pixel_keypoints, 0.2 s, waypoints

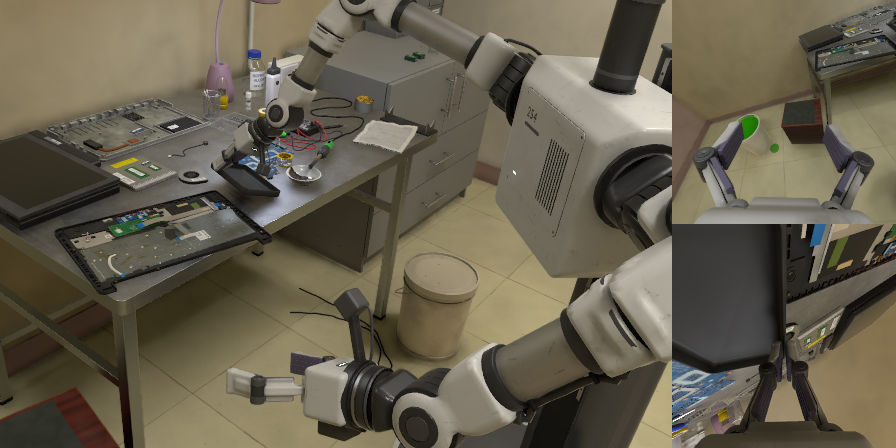R -277 -143 1582, -74 48 47, -60 -18 -78, 3. L -83 165 744, -81 -6 58, 58 -1 82, 96. Camera 1511, 10 -86 -50

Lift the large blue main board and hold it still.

R421369501388410498383407502 L513748500
